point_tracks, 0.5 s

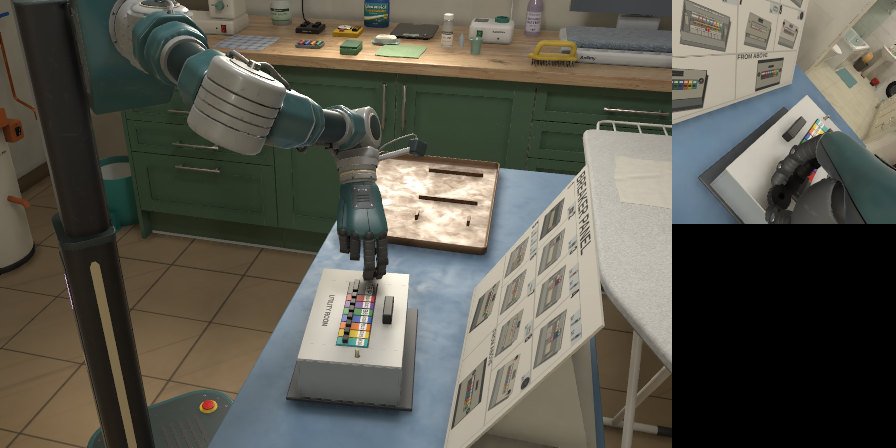R 58 69 1113, 1 87 49, 10 49 -87, 17, tips 16 32 124, 24 64 125, 5 64 125, -10 41 57, -22 41 52. Base. Camera 695, -1 -88 -48
0: (371.6, 200.2, 1.054)
1: (368.7, 259.4, 1.129)
2: (372.0, 271.6, 1.097)
3: (0.016, 0.032, 0.124)
4: (0.024, 0.064, 0.125)
5: (0.005, 0.064, 0.125)
6: (-0.010, 0.041, 0.057)
7: (-0.022, 0.041, 0.052)
base: (0.000, 0.000, 0.000)

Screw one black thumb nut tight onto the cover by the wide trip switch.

0: (371.9, 201.4, 1.052)
1: (376.5, 264.9, 1.116)
2: (365.2, 268.6, 1.107)
3: (0.018, 0.058, 0.114)
4: (0.022, 0.051, 0.120)
5: (0.006, 0.051, 0.120)
6: (-0.010, 0.043, 0.055)
7: (-0.021, 0.041, 0.051)
